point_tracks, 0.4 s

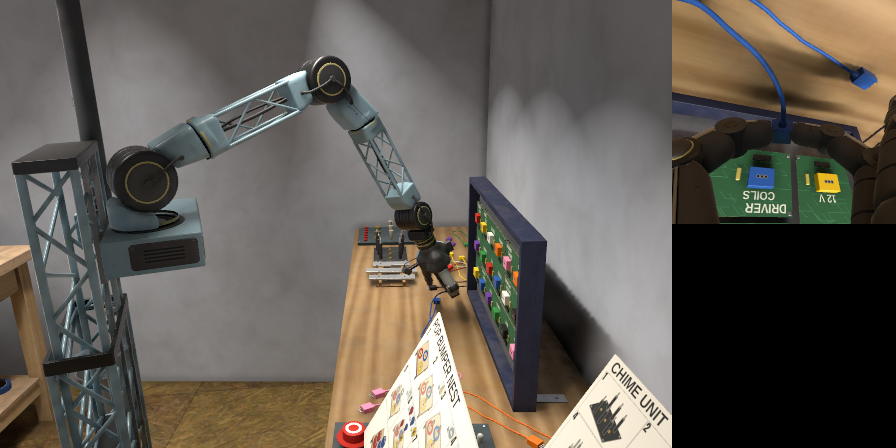R 348 204 1642, 46 82 35, -19 -29 94, 14, tips 0 -21 157, 30 107 171, 0 16 160, -30 108 170. Base. Camera 753, -5 -96 -28
0: (433.7, 258.7, 1.600)
1: (451.2, 292.3, 1.626)
2: (447.0, 287.8, 1.657)
3: (0.000, -0.021, 0.157)
4: (0.030, 0.107, 0.171)
5: (0.000, 0.016, 0.160)
6: (-0.030, 0.108, 0.170)
base: (0.000, 0.000, 0.000)

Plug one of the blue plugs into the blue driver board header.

0: (436.5, 257.1, 1.615)
1: (453.9, 291.4, 1.633)
2: (453.0, 288.7, 1.652)
3: (0.000, -0.012, 0.152)
4: (0.030, 0.109, 0.170)
5: (0.000, 0.000, 0.152)
